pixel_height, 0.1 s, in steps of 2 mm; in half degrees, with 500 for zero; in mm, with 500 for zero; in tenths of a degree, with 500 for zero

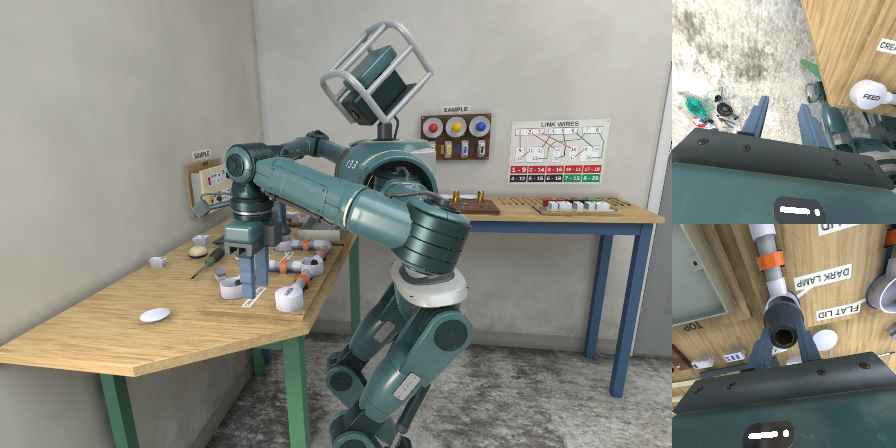R -189 320 1238, -1 100 0, -19 -1 -98, 32. L -148 275 631, -5 100 1, 24 0 97, 42. Base. Camera 1277, -1 26 96, 100 4 0

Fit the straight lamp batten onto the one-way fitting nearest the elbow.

R281223473500500499469 L255284501 B500500500
